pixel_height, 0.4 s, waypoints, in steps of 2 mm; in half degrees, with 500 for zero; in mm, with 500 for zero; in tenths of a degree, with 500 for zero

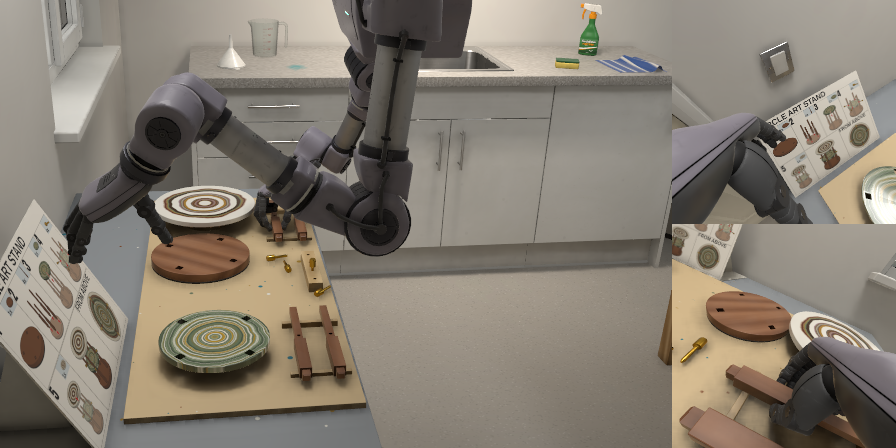R -128 795 1838, 4 97 -25, -99 0 -15, 19, tips 15 27 124, 22 61 125, 5 61 124, -11 40 66, -27 38 59. L -286 481 1048, 9 96 27, 99 -10 2, 96, tips 15 12 123, 26 -105 124, 5 -106 125, -16 -106 122, -40 -102 103. Base. Camera 1629, 1 39 92, 100 -3 0

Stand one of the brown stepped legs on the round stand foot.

R274221421500500500482t504536486i499482493m500483492r500500495l500500496 B500500500
